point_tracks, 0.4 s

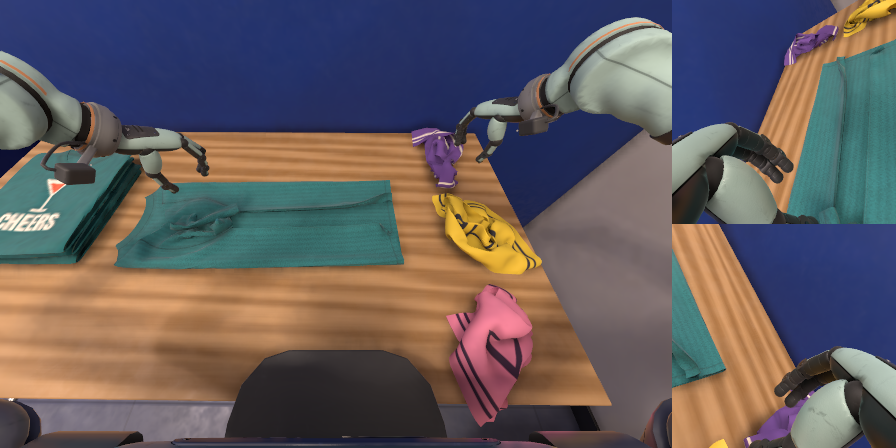R 261 -147 456, 0 55 83, -41 -76 50, 42, tips 12 12 104, 18 67 105, 3 67 105. L -260 -80 413, 0 55 84, -64 64 -42, 42, tips 12 -12 104, 18 -67 105, 3 -67 105. Base. Head 0 48. Camera 1335, 0 -55 -83
0: (507.3, 82.4, 0.356)
1: (481.0, 157.3, 0.441)
2: (458.7, 138.1, 0.472)
3: (0.012, 0.012, 0.104)
4: (0.018, 0.067, 0.105)
5: (0.003, 0.067, 0.105)
10: (139.0, 113.0, 0.312)
11: (170.2, 187.6, 0.400)
12: (202.2, 167.7, 0.426)
13: (0.012, -0.012, 0.104)
14: (0.018, -0.067, 0.105)
15: (0.003, -0.067, 0.105)
base: (0.000, 0.000, 0.000)
head: (0.000, 0.837)

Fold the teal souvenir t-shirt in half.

0: (502.4, 87.1, 0.357)
1: (477.4, 160.9, 0.441)
2: (455.0, 141.8, 0.472)
3: (0.013, 0.012, 0.104)
5: (0.003, 0.066, 0.105)
10: (152.8, 110.3, 0.318)
11: (180.7, 184.5, 0.405)
12: (211.8, 165.0, 0.431)
